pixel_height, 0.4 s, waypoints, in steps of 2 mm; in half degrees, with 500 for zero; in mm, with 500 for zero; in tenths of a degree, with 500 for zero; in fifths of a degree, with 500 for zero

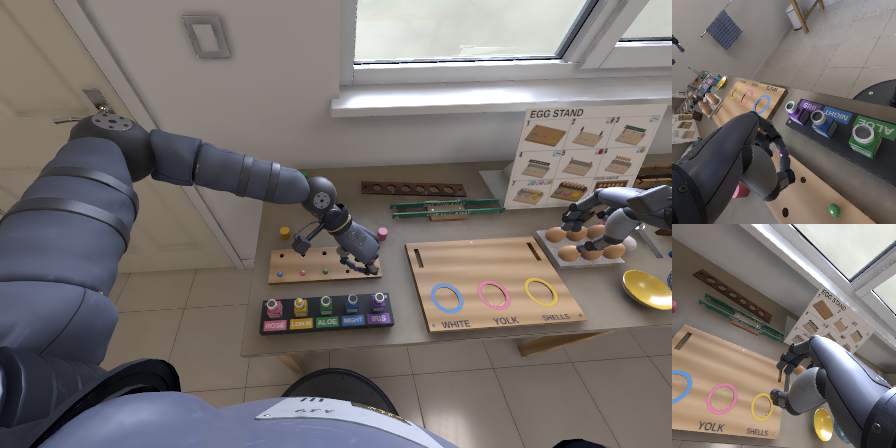R 436 363 251, 0 100 0, 16 0 99, 29, tips 15 25 124, 23 69 125, 6 69 125, -10 40 66, -22 39 59. L 51 544 277, 0 100 0, -90 0 44, 2, tips 18 -34 106, 18 -58 108, 7 -44 63, -10 -41 57, -22 -41 52. Base. Head 9 53. Camera 1397, 0 79 61, 100 0 0

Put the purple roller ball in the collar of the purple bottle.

R578235517500500500499t500500500i500500500m500500500r500500500l500500500 L379290437500500500498t501493497i502508496m500500501r499499499l500500500 B500500500
